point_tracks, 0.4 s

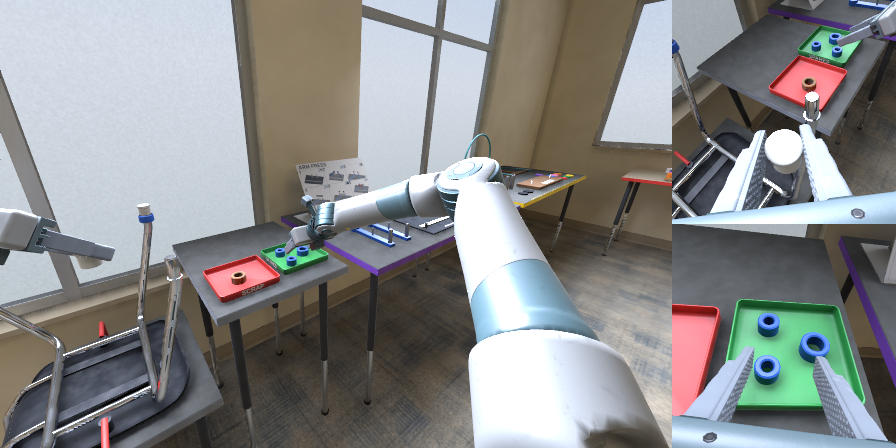R -123 76 936, -42 34 84, 85 -19 50, 67. L -435 50 511, 16 31 94, 98 7 -19, 36. Base. Camera 478, 0 -93 -36
0: (310.2, 235.0, 0.835)
1: (285.4, 249.2, 0.914)
2: (309.3, 243.2, 0.957)
10: (12.0, 232.5, 0.399)
11: (106.4, 252.4, 0.506)
12: (80.8, 249.6, 0.517)
base: (0.000, 0.000, 0.000)

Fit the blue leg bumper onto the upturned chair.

0: (319.7, 233.2, 0.854)
1: (295.9, 246.1, 0.939)
2: (319.6, 241.1, 0.977)
10: (11.9, 232.2, 0.399)
11: (98.0, 251.3, 0.509)
12: (88.9, 250.3, 0.513)
